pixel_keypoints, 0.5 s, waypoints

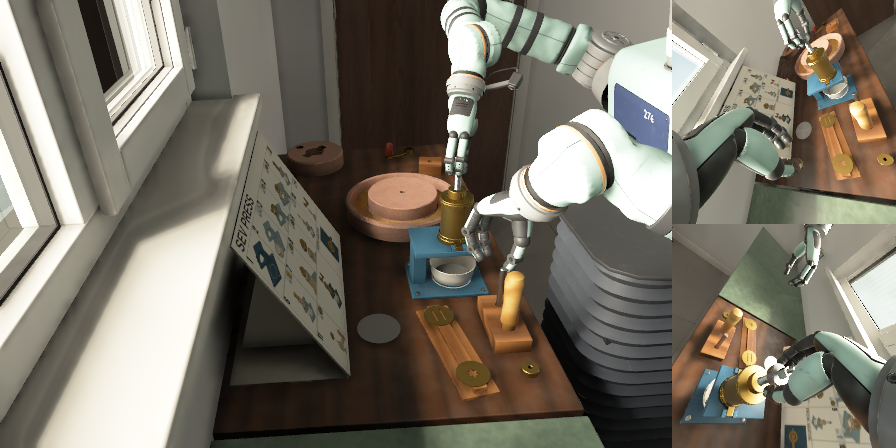R 215 -103 947, 4 85 53, -42 50 -76, 33, tips 13 16 104, 17 62 105, 4 62 105. L 206 42 700, 5 85 52, 60 39 -70, 25, tips 13 -20 104, 18 -58 105, 3 -58 105. Base. Camera 661, -5 -85 -52

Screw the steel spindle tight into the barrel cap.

R626311501612405494630417504t500505500i500495500m500495500 L668423500674561497643536502t500499500i501499500m500500500 B500500500
